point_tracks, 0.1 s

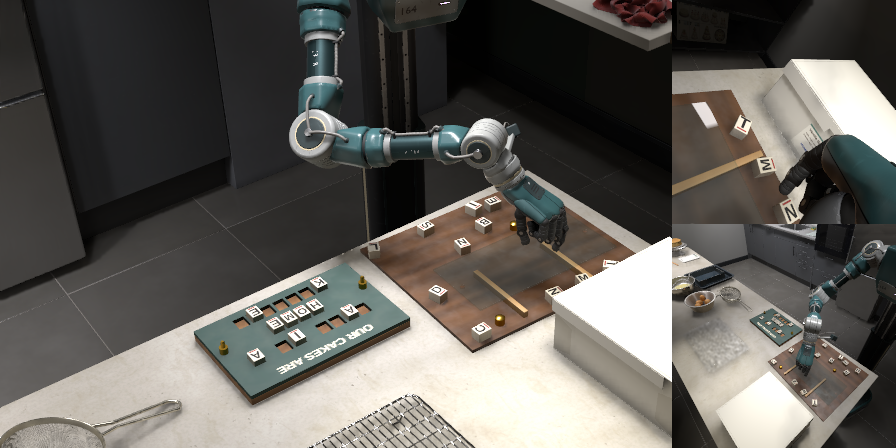R 374 32 1967, 7 82 57, 89 20 -40, 25, tips 15 19 125, 15 75 126, 6 44 74, -10 40 66, -21 39 59. Base. Camera 1268, -7 -82 -57
0: (542.2, 185.1, 1.899)
1: (527.9, 237.7, 1.976)
2: (551.9, 242.9, 1.958)
3: (0.015, 0.019, 0.125)
4: (0.015, 0.075, 0.126)
5: (0.006, 0.044, 0.074)
6: (-0.010, 0.040, 0.066)
7: (-0.021, 0.039, 0.059)
base: (0.000, 0.000, 0.000)

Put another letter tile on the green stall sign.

0: (575.1, 183.0, 1.898)
1: (559.2, 236.5, 1.973)
2: (584.3, 240.5, 1.958)
5: (0.006, 0.044, 0.073)
